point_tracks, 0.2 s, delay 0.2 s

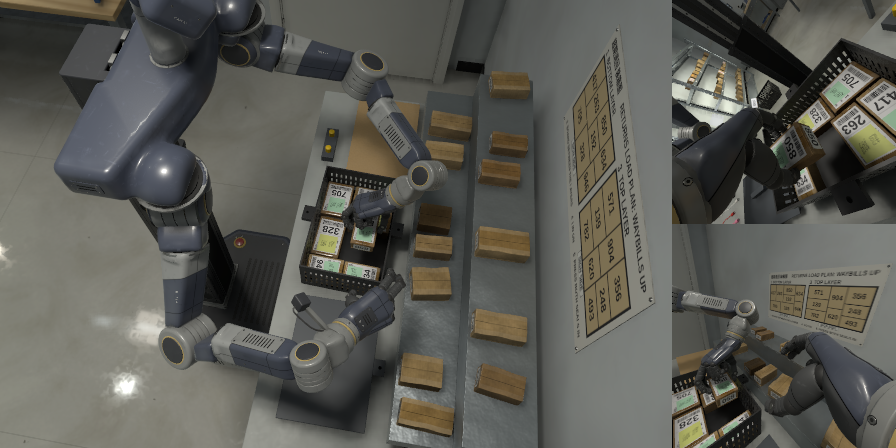R 75 125 1069, 12 -28 95, 87 -44 -24, 76, tips 15 1 124, 24 92 126, 6 92 125, -10 40 66, -21 39 60. L 74 5 1303, -8 69 72, 98 19 -7, 55, tips 15 -11 124, 24 -81 126, 6 -81 125, -10 -43 56, -22 -42 51. Base. Camera 1312, 0 -47 -88
0: (368.0, 309.8, 0.954)
1: (351.0, 293.7, 1.080)
2: (392.6, 274.5, 1.057)
3: (0.015, 0.001, 0.124)
4: (0.024, 0.092, 0.126)
5: (0.006, 0.092, 0.125)
6: (-0.010, 0.040, 0.066)
7: (-0.021, 0.039, 0.060)
10: (371.1, 189.7, 1.216)
11: (379.6, 228.0, 1.300)
12: (350.0, 222.2, 1.306)
13: (0.015, -0.011, 0.124)
14: (0.024, -0.081, 0.126)
15: (0.006, -0.081, 0.125)
16: (-0.010, -0.043, 0.056)
17: (-0.022, -0.042, 0.051)
base: (0.000, 0.000, 0.000)

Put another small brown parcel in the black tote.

0: (368.1, 309.7, 0.954)
1: (351.1, 293.7, 1.080)
2: (392.8, 274.4, 1.057)
10: (369.5, 203.4, 1.269)
11: (375.6, 238.4, 1.354)
12: (352.9, 233.8, 1.360)
13: (0.014, -0.023, 0.123)
14: (0.023, -0.077, 0.125)
15: (0.006, -0.073, 0.124)
17: (-0.021, -0.042, 0.051)
